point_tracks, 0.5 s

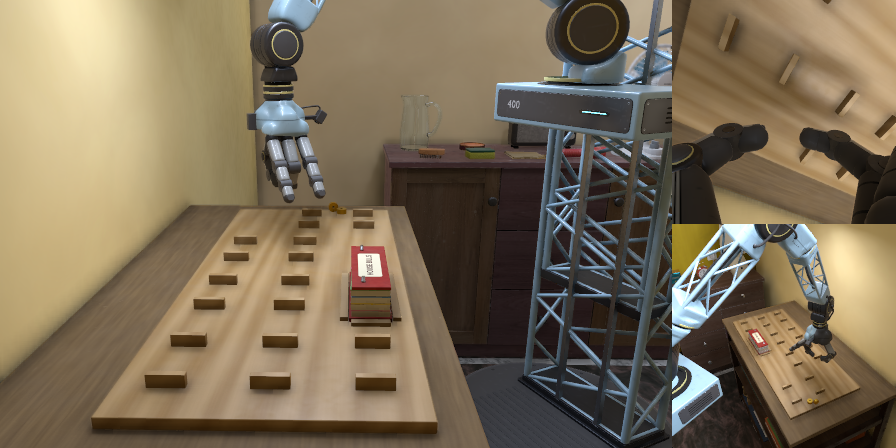R -110 -76 1164, 1 96 29, 42 25 -87, 31, tips 0 -28 158, 30 125 157, 0 26 160, -30 122 159. Base. Camera 367, 0 -96 -28
0: (278.8, 126.9, 1.130)
1: (277.0, 183.6, 1.187)
2: (285.4, 188.5, 1.142)
3: (0.000, -0.028, 0.158)
4: (0.030, 0.125, 0.157)
5: (0.000, 0.026, 0.160)
6: (-0.030, 0.122, 0.159)
base: (0.000, 0.000, 0.000)

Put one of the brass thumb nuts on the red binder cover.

0: (292.2, 124.9, 1.157)
1: (299.2, 180.2, 1.215)
2: (288.7, 185.4, 1.167)
3: (0.000, -0.029, 0.158)
5: (0.000, 0.027, 0.160)
6: (-0.030, 0.125, 0.156)
